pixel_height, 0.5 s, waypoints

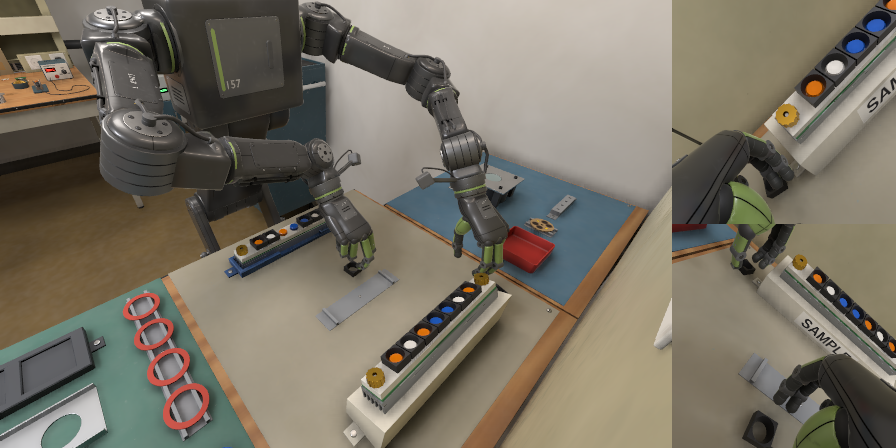R 41 472 502, 0 100 0, 69 0 -72, 40, tips 15 20 124, 24 74 125, 6 75 125, -10 40 66, -22 39 59. L 279 455 469, -1 100 0, -48 0 88, 41, tips 15 -19 124, 23 -74 125, 6 -75 125, -10 -40 66, -21 -39 60. Base. Camera 520, 1 61 79, 100 -1 0

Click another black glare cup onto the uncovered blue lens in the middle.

R352254046500500500501t500500500i500500500m500500500r500500500l500500500 L501279045500503499501t500500500i500500500m500500500r500500500l500500500 B500500500
